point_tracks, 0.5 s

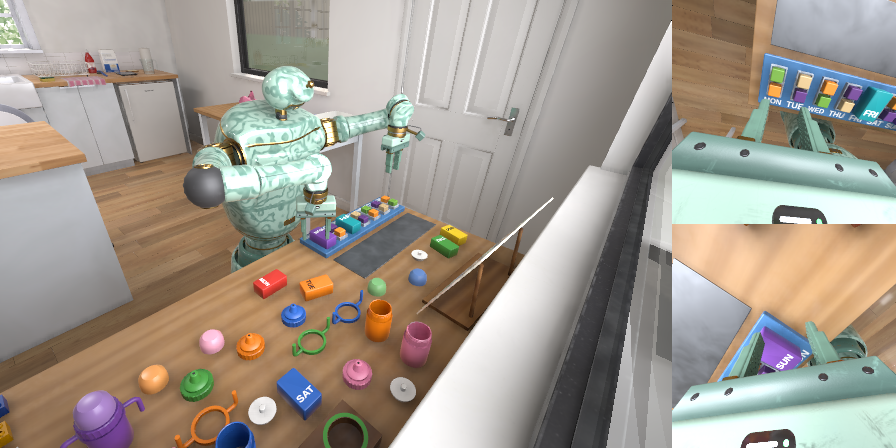R -60 33 977, -3 86 52, -99 4 -12, 57. L 207 -206 1192, -3 86 51, -67 36 -64, 39. Base. Camera 1411, 4 -86 -51
0: (314.8, 198.1, 0.915)
1: (327.6, 233.4, 0.982)
2: (302.0, 234.4, 0.973)
10: (395.6, 134.2, 1.131)
11: (386.9, 168.9, 1.173)
12: (395.9, 164.9, 1.211)
base: (0.000, 0.000, 0.000)

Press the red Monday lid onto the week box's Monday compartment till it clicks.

0: (281.9, 216.3, 0.826)
1: (296.2, 258.6, 0.873)
2: (272.4, 250.6, 0.901)
10: (395.6, 134.2, 1.131)
11: (386.9, 168.9, 1.174)
12: (395.9, 164.9, 1.211)
